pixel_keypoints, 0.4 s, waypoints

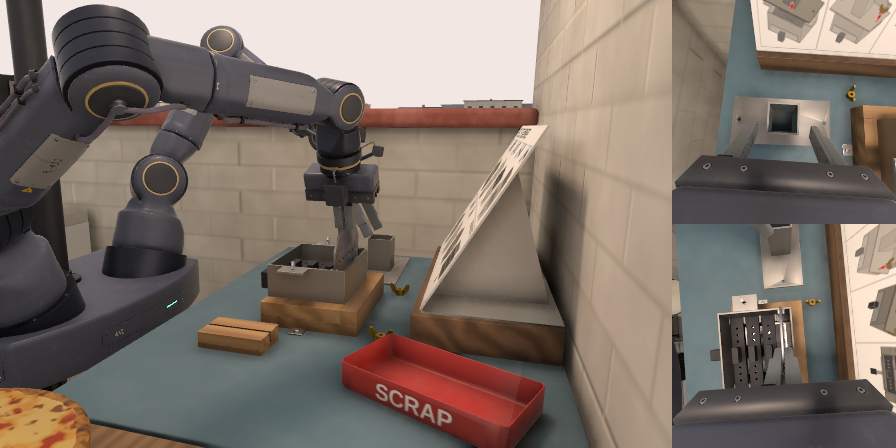R 19 17 830, 9 86 50, 96 6 -28, 3. L 79 8 1087, 44 90 3, -32 18 -93, 74. Camera 1154, 1 -98 -20

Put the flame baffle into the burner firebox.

R504434505505529504515530506 L511431500
